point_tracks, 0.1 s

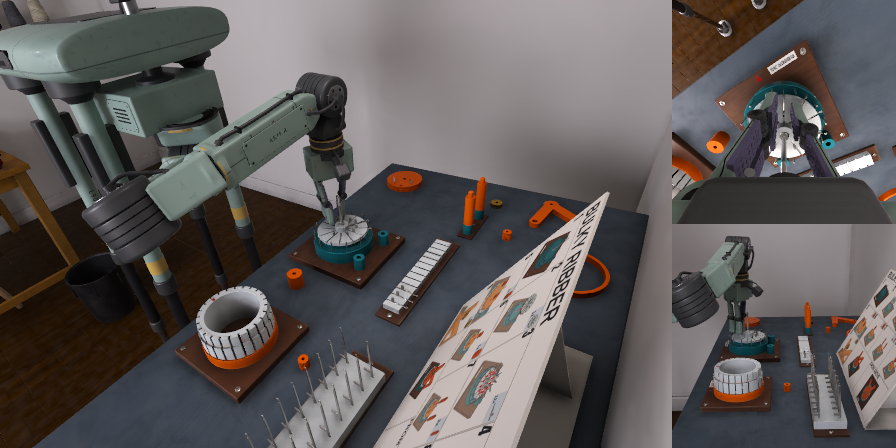R -3 -28 827, 9 80 59, 92 -29 25, 16. Base. Camera 516, -11 -82 -55
0: (327.6, 158.6, 0.756)
1: (325.5, 212.1, 0.823)
2: (341.2, 207.3, 0.832)
base: (0.000, 0.000, 0.000)

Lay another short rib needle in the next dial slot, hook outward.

0: (328.4, 153.1, 0.755)
1: (326.2, 206.9, 0.822)
2: (342.3, 202.5, 0.830)
